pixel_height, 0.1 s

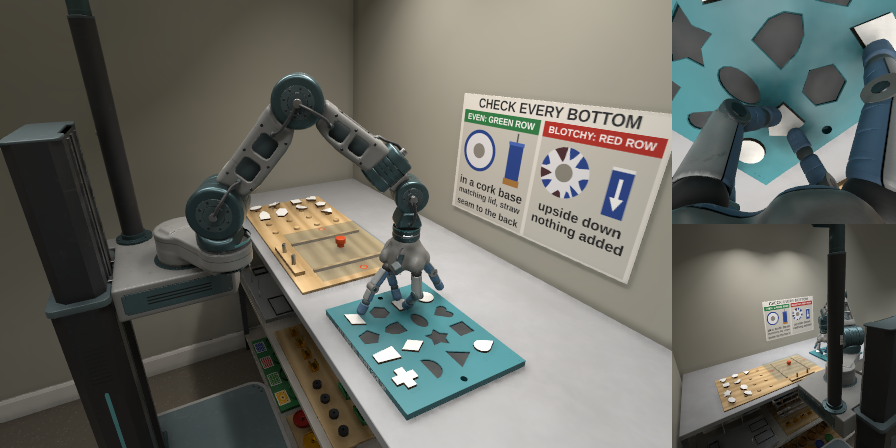R 148 524 766, 0 100 0, -43 0 90, 17, tips 0 -17 157, 107 0 150, 0 18 157, -109 0 150. Base. Camera 558, -1 40 92, 100 1 0

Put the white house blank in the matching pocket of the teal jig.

R401298032500500500508t500496501i514500490m500503500r486500490 B500500500
